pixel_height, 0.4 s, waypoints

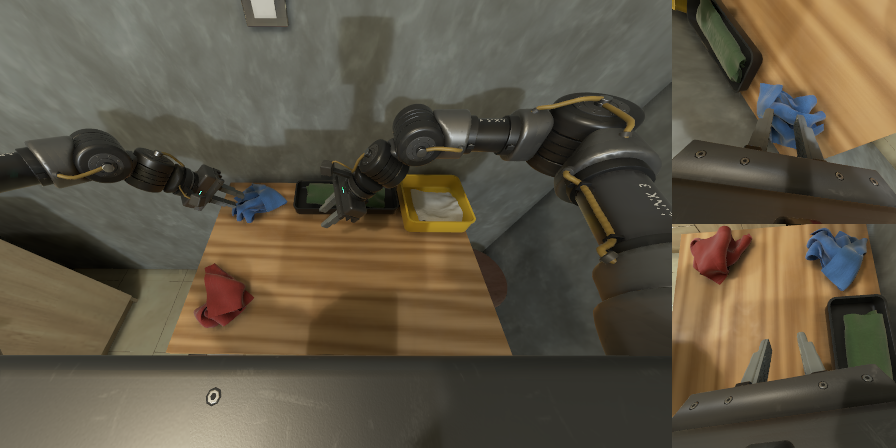R -26 470 353, -58 82 1, -13 -10 99, 36. L -292 503 438, 52 80 30, -70 60 -38, 30. Base. Head 0 55. Camera 603, 0 82 57, 100 0 0

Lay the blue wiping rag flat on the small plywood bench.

R325215133 L248209078519452483500 B500500500
